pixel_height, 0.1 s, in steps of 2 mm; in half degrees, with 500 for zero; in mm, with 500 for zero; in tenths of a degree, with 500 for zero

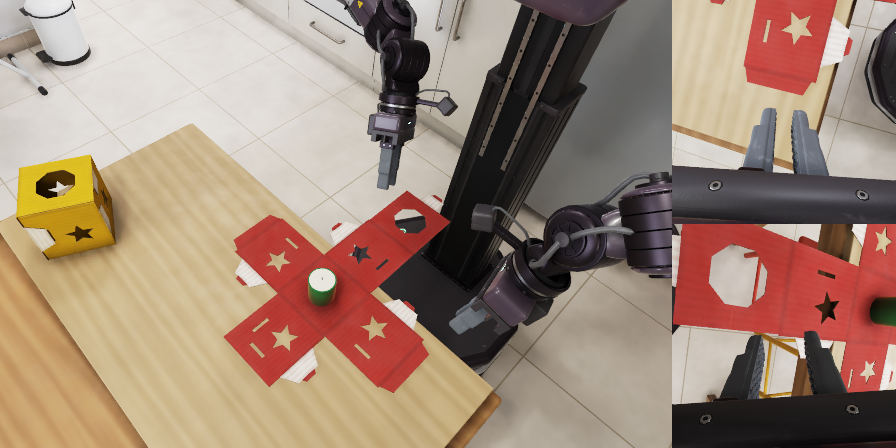R 123 651 603, -7 83 -56, -41 -53 -74, 32. L 199 590 299, -39 92 0, 58 24 78, 12. Base. Camera 1495, 4 79 61, 100 -5 0

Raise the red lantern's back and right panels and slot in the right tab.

R376176420483493505500 L456311447490500503500 B500500500
